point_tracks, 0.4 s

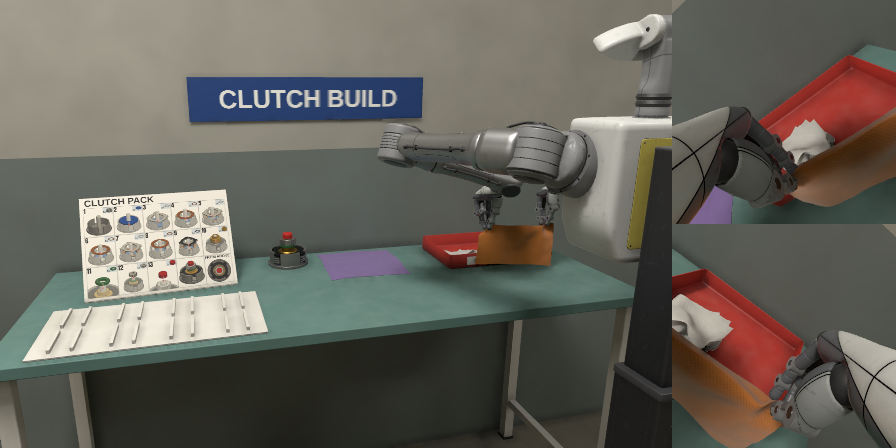R 679 -9 1675, 0 97 25, -24 -24 94, 0, tips 18 44 133, 26 59 135, 6 59 134, -11 46 60. L 478 4 1627, 0 97 25, 24 24 -94, 0, tips 18 -46 133, 27 -59 136, 6 -54 133, -11 -46 60. Base. Camera 564, 0 -97 -25
0: (548.8, 183.6, 1.645)
1: (546.9, 221.0, 1.666)
2: (543.1, 219.5, 1.684)
3: (0.018, 0.044, 0.133)
4: (0.026, 0.059, 0.135)
5: (0.006, 0.059, 0.134)
6: (-0.011, 0.046, 0.060)
10: (490.0, 186.5, 1.597)
11: (488.8, 225.0, 1.618)
12: (485.6, 223.4, 1.637)
13: (0.018, -0.046, 0.133)
14: (0.027, -0.059, 0.136)
15: (0.006, -0.054, 0.133)
16: (-0.011, -0.046, 0.060)
base: (0.000, 0.000, 0.000)

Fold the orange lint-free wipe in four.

3: (0.018, 0.049, 0.131)
4: (0.025, 0.054, 0.133)
5: (0.006, 0.057, 0.133)
6: (-0.011, 0.046, 0.061)
13: (0.019, -0.055, 0.131)
14: (0.024, -0.051, 0.133)
15: (0.006, -0.053, 0.132)
